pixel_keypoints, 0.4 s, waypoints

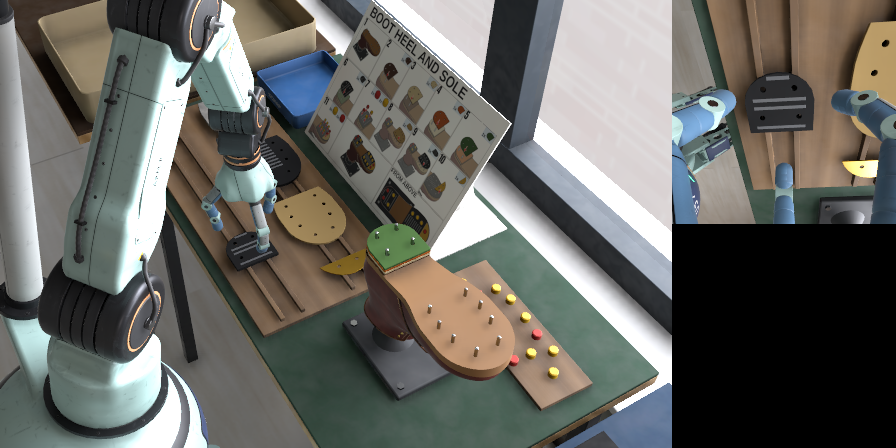R -149 2 1491, 0 70 72, 100 4 -4, 89, tips 0 -53 147, 46 26 147, -46 26 147. Base. Camera 1947, 1 -70 -72

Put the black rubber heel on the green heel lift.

R408458523380528523444532523t500500500i501500500m500500500 B500500500
